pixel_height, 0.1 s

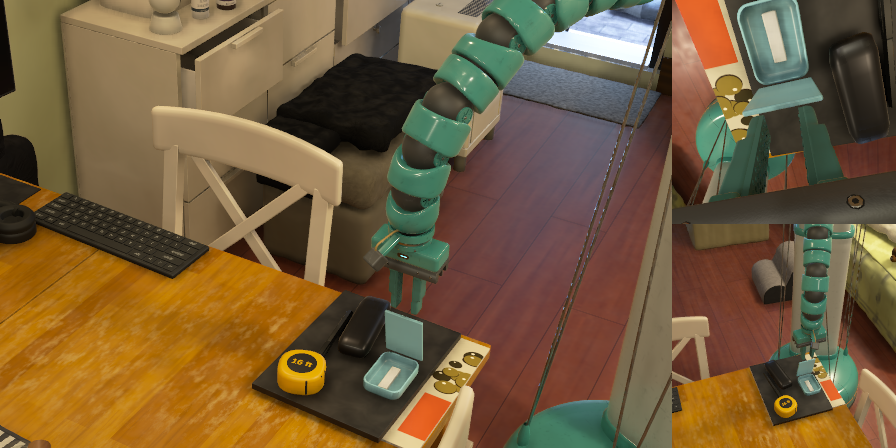R 151 1013 1354, 3 100 6, -88 0 47, 24. Camera 1167, 2 54 84, 100 -4 0

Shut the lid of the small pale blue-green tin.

R405306142501500500500
